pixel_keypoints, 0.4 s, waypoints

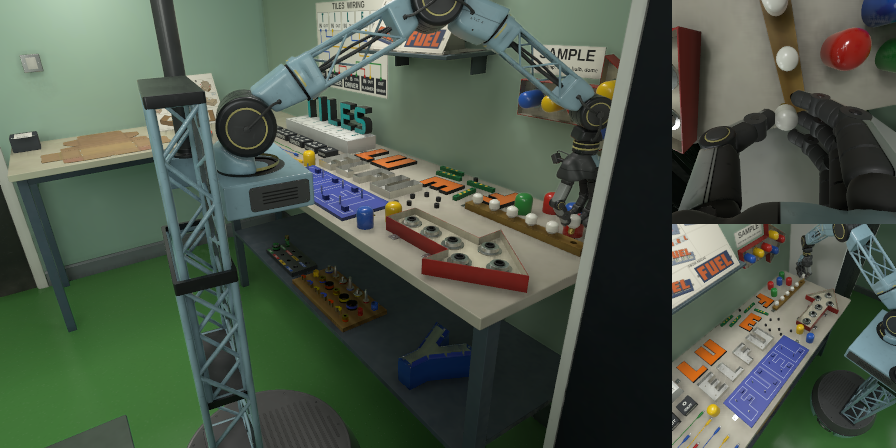R 630 -19 1237, 5 91 41, 96 -15 22, 26, tips 0 -23 175, 30 18 176, 0 27 179, -30 17 176. Camera 630, -4 -91 -42

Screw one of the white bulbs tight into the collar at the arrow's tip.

R724424470715494467718488477t500503499i500502501m500491498r500501501
